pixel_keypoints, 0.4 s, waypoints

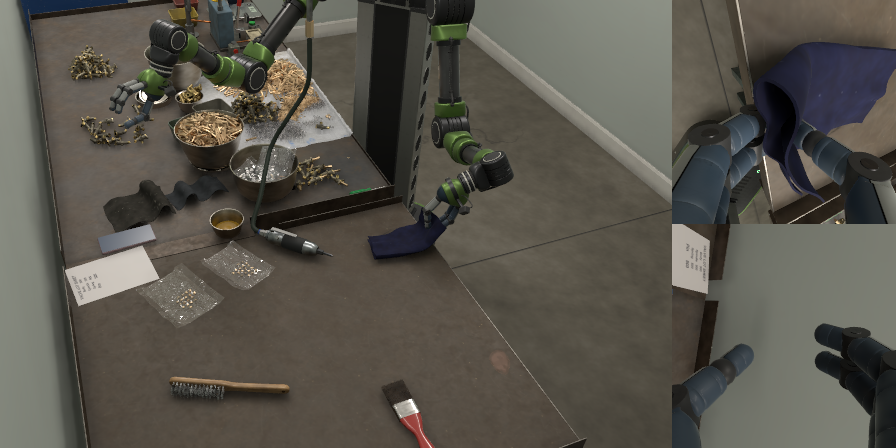R -543 -278 1771, -57 76 -32, -21 -51 -83, 45, tips 0 -32 145, 12 31 146, -12 31 146. L 266 2 1923, -44 74 50, -87 -24 -42, 0, tips 0 9 146, 12 -5 148, -12 -6 147. Camera 1286, 2 -77 -64

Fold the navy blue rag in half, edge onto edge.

R319288500295350502281322498t500500500i500500500m500500500 L637463519602502506606507508t500482491i500515493m500513494
